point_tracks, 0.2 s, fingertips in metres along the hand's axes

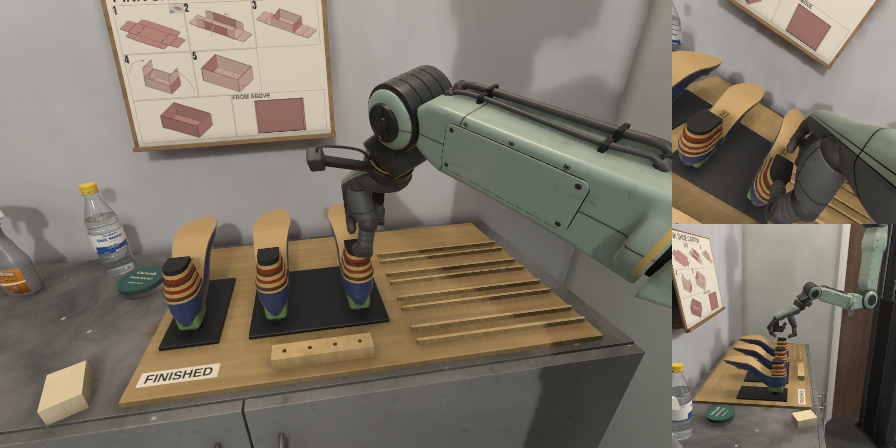R 33 31 544, -5 89 45, -12 -45 89, 32, tips 22 21 132, 21 91 133, 8 52 89, -14 49 79. Base. Camera 423, -5 -90 -43
0: (360.4, 172.8, 0.490)
1: (357.4, 249.4, 0.521)
2: (352.1, 233.9, 0.567)
3 thumb: (0.022, 0.021, 0.132)
4 index: (0.021, 0.091, 0.133)
5 middle: (0.008, 0.052, 0.089)
6 ring: (-0.014, 0.049, 0.079)
base: (0.000, 0.000, 0.000)

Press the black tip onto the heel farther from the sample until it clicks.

0: (361.2, 171.9, 0.493)
1: (356.4, 248.6, 0.521)
2: (351.3, 233.7, 0.567)
4 index: (0.021, 0.092, 0.133)
